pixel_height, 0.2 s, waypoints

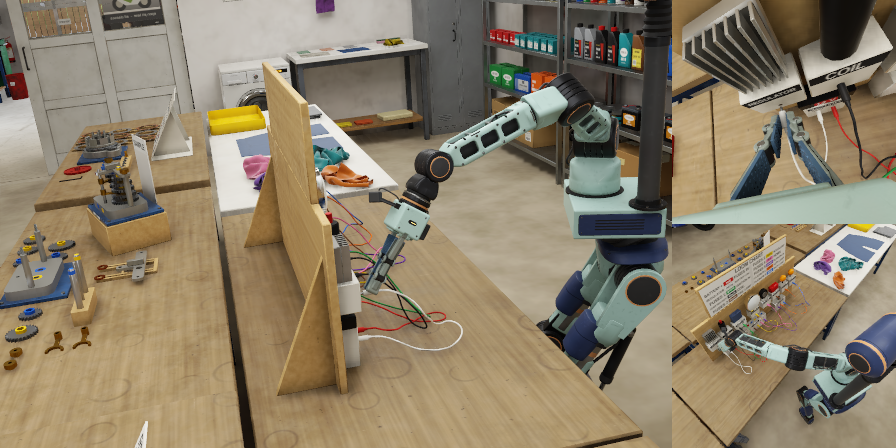R 19 647 1376, -53 81 -25, -19 18 97, 10. Base. Camera 855, -3 34 94, 100 10 0

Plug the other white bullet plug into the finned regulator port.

R369283208500500500490 B500500500
